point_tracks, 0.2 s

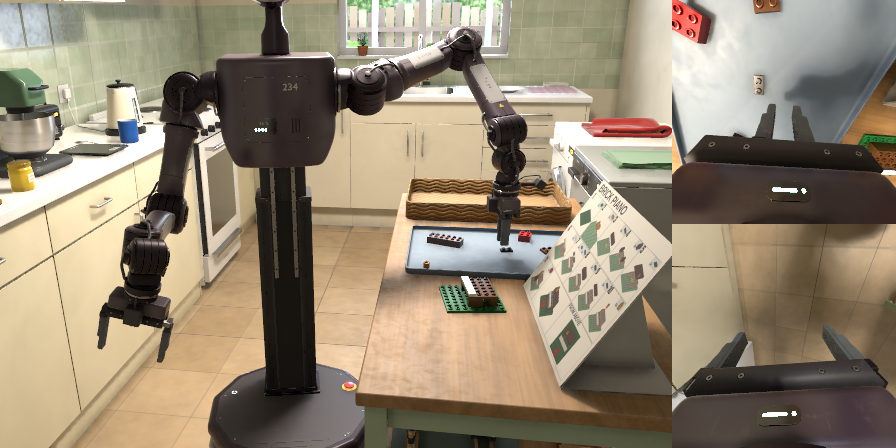R -414 253 1250, -25 92 31, 97 24 7, 110. L 434 38 1605, 2 95 33, -1 33 -95, 23. Base. Camera 623, -2 -95 -33
0: (139.9, 295.5, 1.212)
1: (99.0, 340.3, 1.245)
2: (162.5, 354.9, 1.254)
10: (505.1, 193.3, 1.566)
11: (504.0, 240.5, 1.584)
12: (499.8, 234.8, 1.625)
base: (0.000, 0.000, 0.000)

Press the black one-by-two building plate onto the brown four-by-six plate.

0: (139.9, 295.4, 1.212)
1: (99.0, 340.3, 1.245)
2: (162.6, 354.8, 1.254)
10: (508.7, 190.5, 1.596)
11: (507.6, 236.9, 1.615)
12: (503.4, 231.3, 1.656)
